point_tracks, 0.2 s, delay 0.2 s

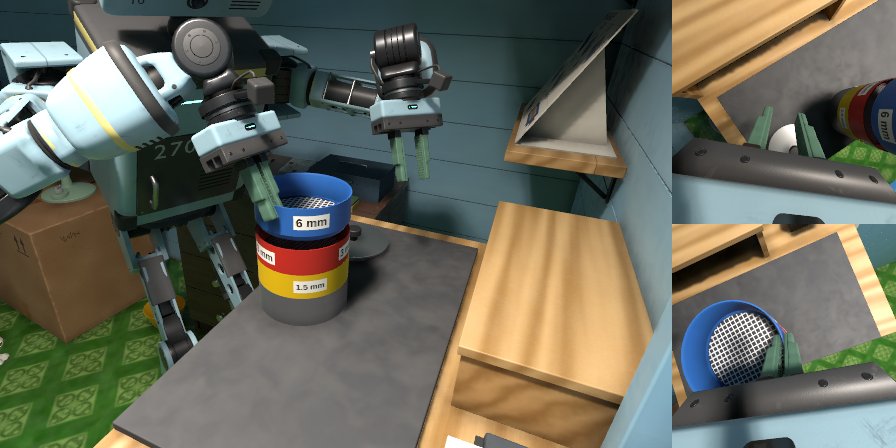R -84 -19 566, 38 91 16, -55 36 -76, 4. L 130 -85 730, 13 99 7, -93 15 -34, 32. Camera 437, 3 -89 -45
0: (233.3, 122.2, 0.547)
1: (276.9, 205.9, 0.575)
2: (264.8, 212.0, 0.557)
10: (403.3, 101.2, 0.721)
11: (398.4, 174.3, 0.721)
12: (425.0, 171.0, 0.739)

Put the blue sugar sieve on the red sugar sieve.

0: (233.6, 130.6, 0.550)
1: (276.2, 213.7, 0.578)
2: (266.2, 219.0, 0.563)
10: (403.3, 101.4, 0.721)
11: (398.4, 174.5, 0.721)
12: (425.0, 171.2, 0.738)
